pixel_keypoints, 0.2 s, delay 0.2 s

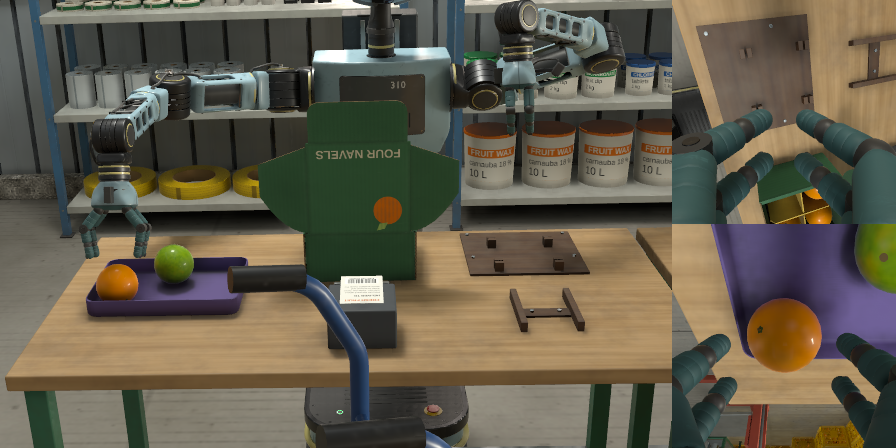R -422 52 1784, 2 100 2, 100 -2 -3, 75, tips 19 -46 131, 19 45 131, -19 46 131, -19 -45 131. L 376 -197 1898, 6 99 13, -18 14 -97, 16, tips 19 16 131, 19 -16 131, -19 -16 131, -19 16 131. Base. Camera 792, -3 -93 -36

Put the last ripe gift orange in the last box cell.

R280484501260578501305577501t500500500i500499500m500499500r500500500 L680267500682356498682355501i500500500m500500500r500501500 B500500500
